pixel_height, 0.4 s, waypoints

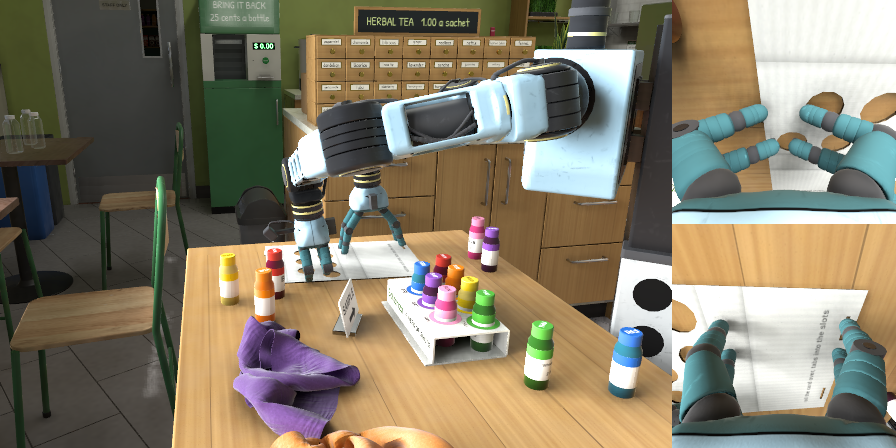R 82 416 1214, 9 100 2, 98 -9 19, 112, tips 19 -66 131, 19 66 131, -19 66 131, -19 -66 131. L -34 439 1051, 13 99 2, -15 0 99, 27, tips 19 21 109, 19 -22 109, -19 -12 105, -19 12 105. Base. Camera 436, 0 29 96, 100 0 0

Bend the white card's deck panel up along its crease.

R371244013501499495488t500505502i500500500m500500500r500508503 L318274006500500499485t500489494i500515491m500503498r500497498 B500500500
